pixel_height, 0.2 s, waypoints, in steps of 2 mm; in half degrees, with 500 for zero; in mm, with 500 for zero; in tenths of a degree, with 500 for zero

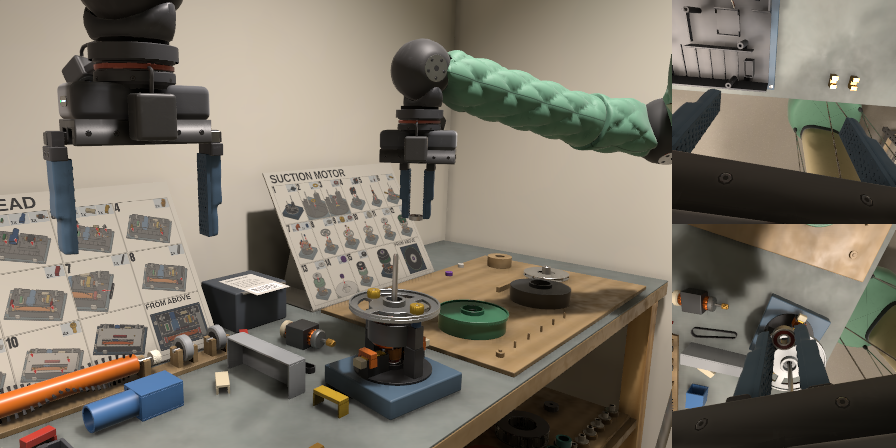R 125 142 878, 0 100 0, 97 0 -24, 21. L -164 98 488, 0 100 0, 79 0 62, 110. Base. Camera 1204, 0 18 98, 100 -1 0

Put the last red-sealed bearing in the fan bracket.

R406204539500500500480 L142228553500500500500 B500500500
